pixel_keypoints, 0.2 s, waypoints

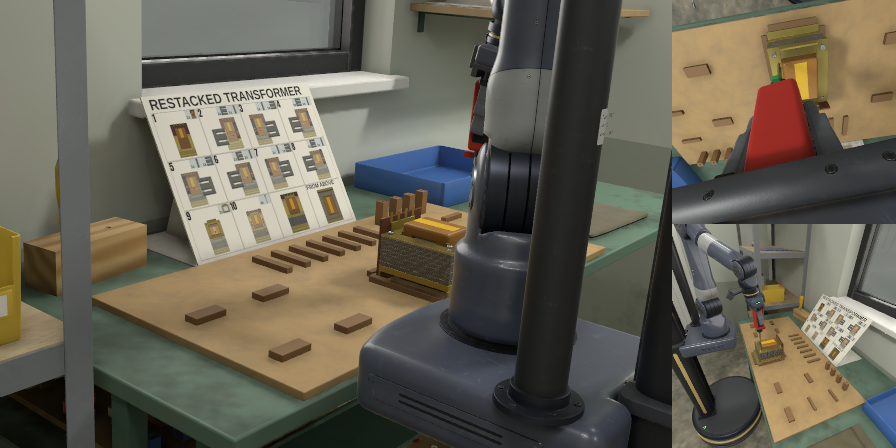R 228 -153 1356, -21 91 36, -52 20 -83, 42. Base. Camera 1375, 6 -96 -28

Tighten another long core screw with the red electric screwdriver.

R673244503657354500645360507 B500500500
